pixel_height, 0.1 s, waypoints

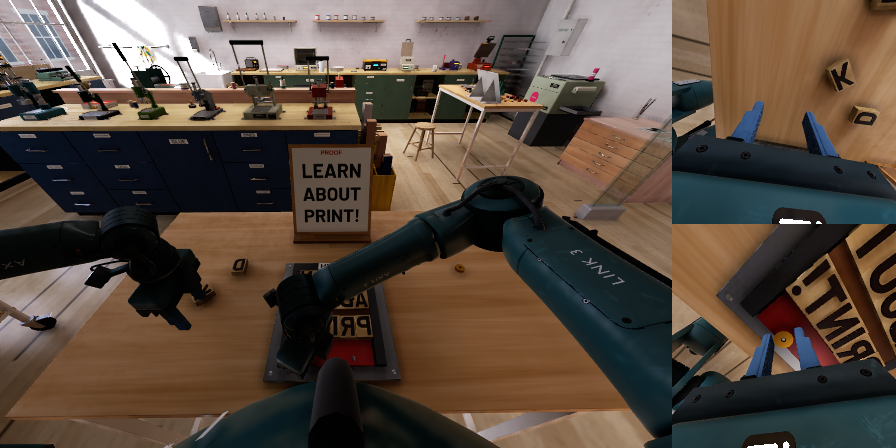R -51 497 173, 0 100 0, 43 0 90, 30. L -294 425 237, 0 100 0, -2 0 100, 55. Base. Head 0 40. Camera 533, 0 64 77, 100 0 0

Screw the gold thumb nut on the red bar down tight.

R310356037500455499500 L190308109 B500500500 E498500
